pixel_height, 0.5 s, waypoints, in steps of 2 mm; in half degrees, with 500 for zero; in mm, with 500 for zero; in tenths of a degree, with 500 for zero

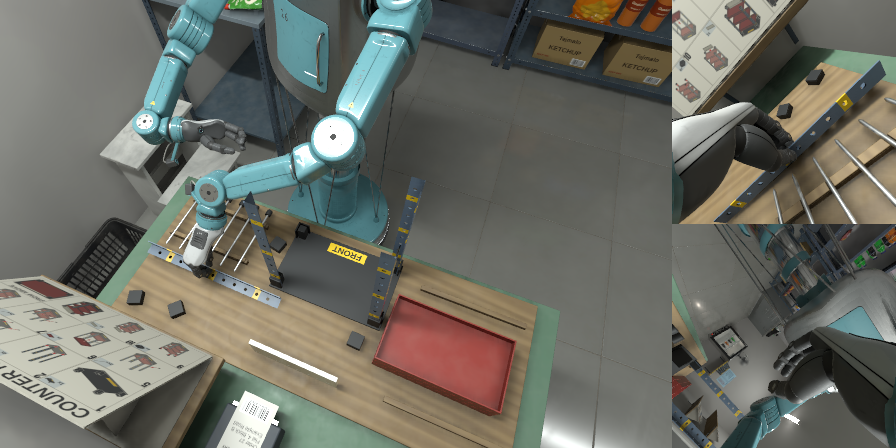R -254 764 671, 76 -8 -64, 65 15 75, 16, tips 16 31 124, 24 62 125, 7 62 125. L -318 893 410, -1 100 -1, 41 2 91, 0, tips 16 -41 124, 23 -53 125, 8 -53 127. Base. Camera 1785, -1 86 51, 100 1 0

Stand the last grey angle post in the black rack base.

R235146510500500500501t500500500i500499500m500500500 L192247487497512509500t502478490i498510496m498511494 B500500500
